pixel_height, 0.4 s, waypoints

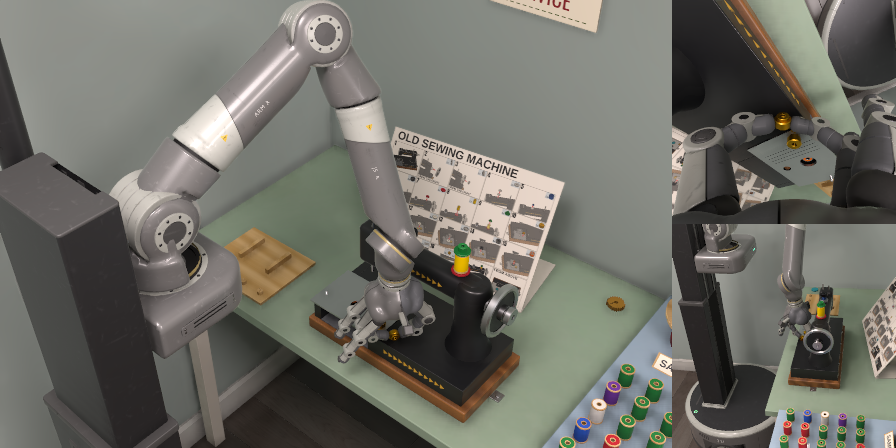R 87 1235 1199, 1 99 15, -98 4 -18, 17, tips 0 -23 158, 30 107 170, 0 18 160, -30 103 172. Base. Camera 1321, -1 62 79, 100 2 0

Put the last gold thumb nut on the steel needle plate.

R392333092509500502485t500503499i500496503m500495498r500498501 B500500500
